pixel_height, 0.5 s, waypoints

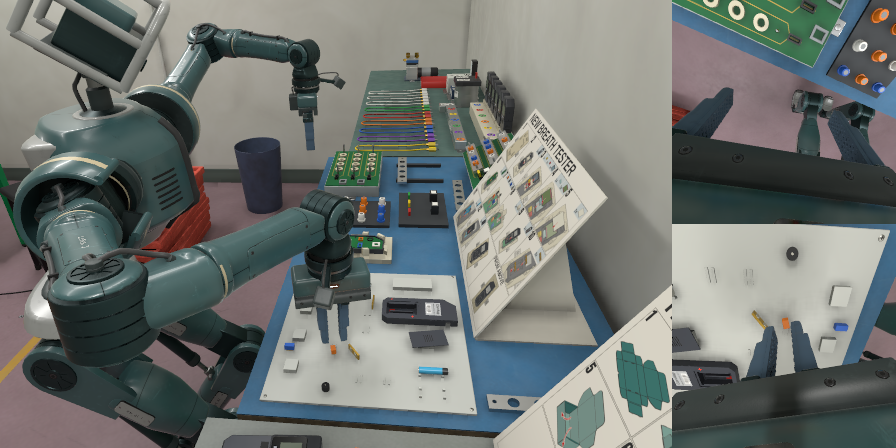R -27 521 586, 0 100 0, -99 0 -16, 18. L -86 421 1220, 0 100 0, 6 0 -100, 110. Base. Camera 567, -2 49 87, 100 5 0

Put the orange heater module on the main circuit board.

R332338039500500500500 L309136146 B500500500
